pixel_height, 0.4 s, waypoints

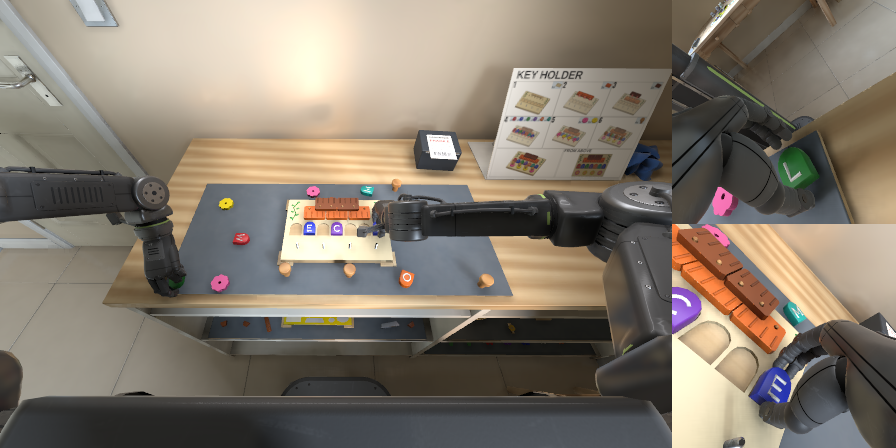R 110 528 372, 0 100 5, -4 -5 100, 31, tips 13 19 104, 21 62 105, 6 62 105, -9 36 47, -18 35 43. L -369 539 237, 0 100 -1, -20 1 98, 50, tips 12 -8 105, 20 -71 105, 5 -71 105, -8 -34 56, -18 -33 50. Base. Head 0 54. Camera 566, 0 81 59, 100 0 0

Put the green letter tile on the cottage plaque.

R378226039500500500486t502522493i498488497m499489496r500500500l501499500 L173278025501498500501t500500500i500500500m500500500r500500499l500500500 B500500500 E501500
